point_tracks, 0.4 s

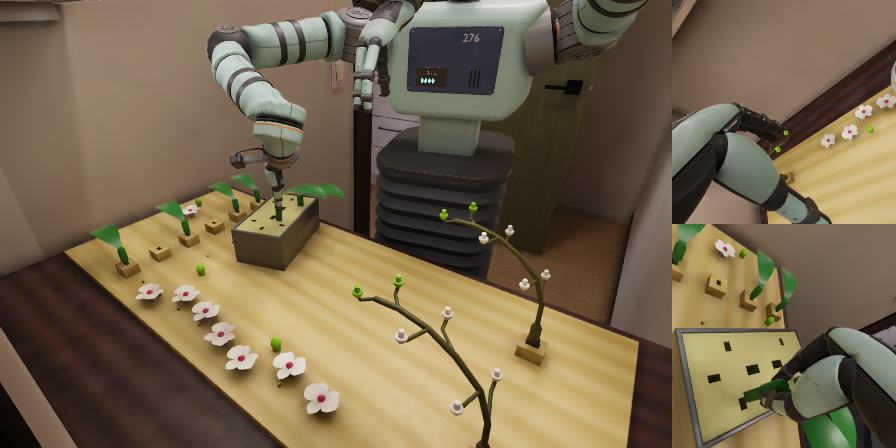R -117 -48 754, 5 87 49, -25 -46 85, 2, tips 14 30 104, 14 50 105, 6 38 52. L 53 -175 505, 3 87 49, 41 -46 79, 81, tips 13 10 103, 18 -89 104, 3 -89 105. Base. Camera 474, -3 -87 -49
0: (269.6, 141.5, 0.696)
1: (278.3, 201.4, 0.745)
2: (277.1, 197.1, 0.764)
3: (0.014, 0.030, 0.104)
4: (0.014, 0.050, 0.105)
5: (0.006, 0.038, 0.052)
10: (375.9, -9.1, 0.446)
11: (384.9, 88.3, 0.545)
12: (360.4, 102.1, 0.465)
13: (0.013, 0.010, 0.103)
14: (0.018, -0.089, 0.104)
15: (0.003, -0.089, 0.105)
base: (0.000, 0.000, 0.000)

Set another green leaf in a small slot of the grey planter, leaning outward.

0: (269.4, 143.8, 0.696)
1: (279.0, 203.6, 0.744)
2: (277.7, 199.7, 0.761)
3: (0.016, 0.040, 0.101)
4: (0.015, 0.040, 0.102)
10: (375.8, -9.0, 0.446)
11: (384.8, 88.4, 0.545)
12: (360.3, 102.1, 0.465)
